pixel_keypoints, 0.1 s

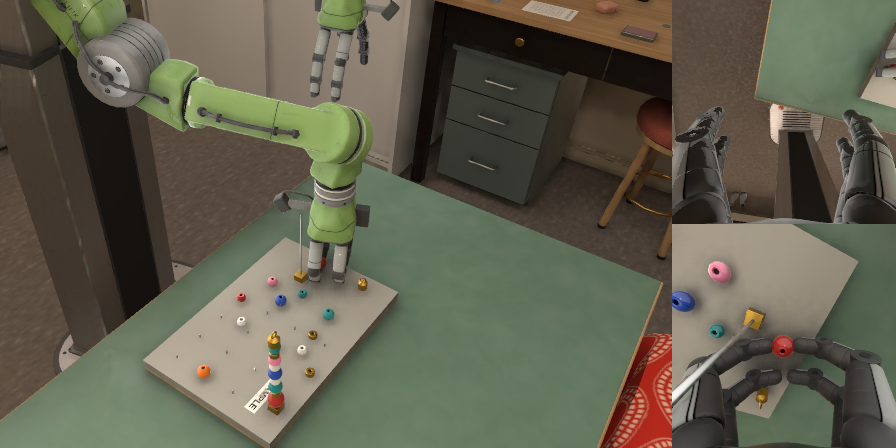R -8 74 1024, -4 77 63, 16 -62 77, 16, tips 18 -16 130, 18 15 130, -18 10 128, -18 -10 128. L 8 -263 1112, -4 77 64, -34 59 -73, 126, tips 18 74 147, 18 -74 147, -18 -74 147, -18 74 147. Base. Camera 726, 4 -77 -63

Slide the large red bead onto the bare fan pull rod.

R497468490493564496496550485t500504498i500495498m500500500r500500500 L507172500489301500517249500 B500500500
